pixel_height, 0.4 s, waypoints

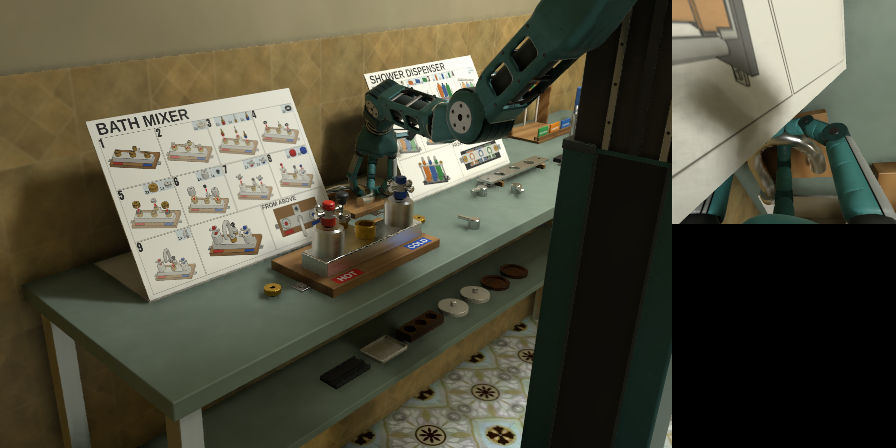R 83 498 1418, -7 99 12, 1 12 -99, 14, tips 0 -9 147, 9 5 149, -22 13 152. Base. Camera 526, 0 38 92, 100 -1 0

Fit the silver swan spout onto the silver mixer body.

R367173065505497495501t500516490i473486479m539477472 B500500500
